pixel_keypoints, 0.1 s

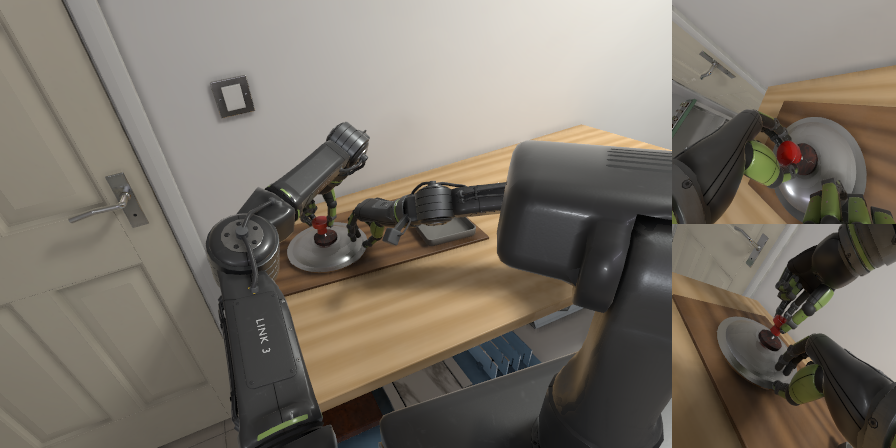R 58 35 834, -18 63 76, -75 -59 31, 14, tips 15 33 124, 24 61 126, 6 61 126, -10 40 66, -21 39 60. L -37 -9 828, 14 83 55, 88 15 -46, 32, tips 15 -22 124, 24 -69 126, 6 -69 125, -10 -42 56, -22 -41 51. Base. Camera 531, -14 -83 -55

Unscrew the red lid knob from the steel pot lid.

R536464495540535483507498508t499453496i500525500m500525500r500500500l500500500 L459428490476500493463495489t501482496i499509498m500508498r500500501l501501501
